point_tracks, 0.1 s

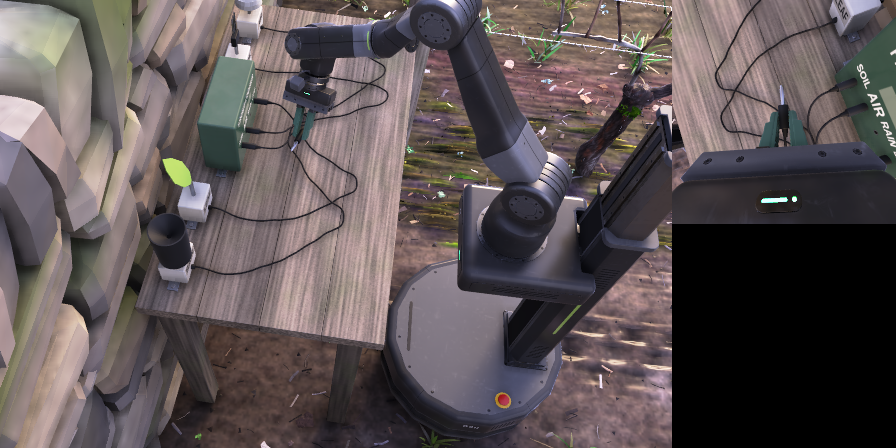R -83 -217 1549, -24 83 51, -92 -36 17, 13. Base. Camera 1334, 5 -51 -86
0: (311.1, 84.2, 1.488)
1: (306.4, 133.9, 1.546)
2: (293.8, 129.2, 1.552)
base: (0.000, 0.000, 0.000)

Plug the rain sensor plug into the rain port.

0: (313.3, 76.7, 1.509)
1: (297.8, 121.9, 1.572)
2: (292.0, 117.1, 1.579)
